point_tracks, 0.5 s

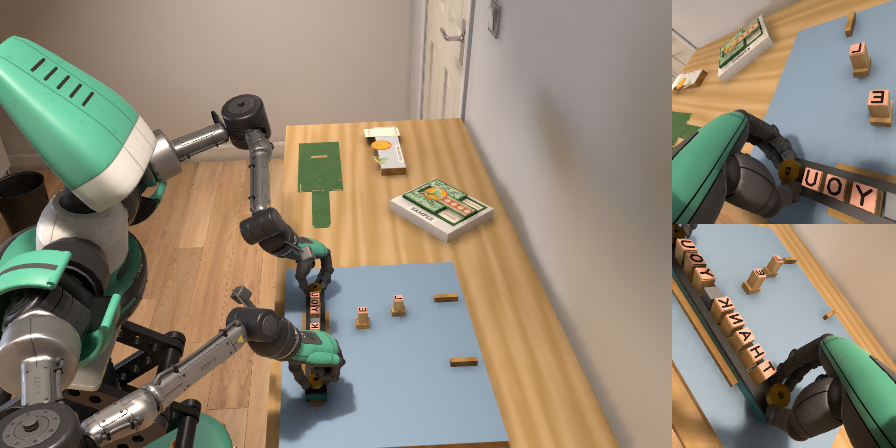R -35 271 1088, 3 82 57, 87 -30 39, 20, tips 15 28 124, 24 62 126, 6 63 126, -10 40 63, -21 40 57. L -44 130 1297, 4 84 55, -71 41 -57, 20, tips 15 -27 124, 24 -63 126, 6 -61 125, -10 -43 56, -22 -42 51. Base. Camera 899, -3 -82 -56
0: (311.5, 327.8, 1.020)
1: (304.7, 381.8, 1.081)
2: (324.8, 372.8, 1.096)
3: (0.015, 0.028, 0.124)
4: (0.024, 0.062, 0.126)
5: (0.006, 0.063, 0.126)
6: (-0.010, 0.040, 0.063)
7: (-0.021, 0.040, 0.057)
10: (310.4, 237.7, 1.232)
11: (307.0, 289.4, 1.286)
12: (320.8, 280.6, 1.308)
13: (0.015, -0.027, 0.124)
14: (0.024, -0.063, 0.126)
15: (0.006, -0.061, 0.125)
16: (-0.010, -0.043, 0.056)
17: (-0.022, -0.042, 0.051)
base: (0.000, 0.000, 0.000)

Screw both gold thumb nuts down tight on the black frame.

0: (308.5, 328.1, 1.021)
1: (307.9, 377.5, 1.090)
2: (321.9, 377.3, 1.088)
3: (0.016, 0.041, 0.121)
4: (0.023, 0.056, 0.124)
5: (0.006, 0.057, 0.123)
6: (-0.010, 0.040, 0.058)
7: (-0.021, 0.040, 0.053)
10: (307.9, 239.0, 1.229)
11: (308.5, 286.2, 1.296)
12: (320.0, 283.6, 1.299)
13: (0.016, -0.039, 0.121)
14: (0.023, -0.056, 0.124)
15: (0.005, -0.056, 0.123)
16: (-0.010, -0.043, 0.055)
17: (-0.021, -0.042, 0.051)
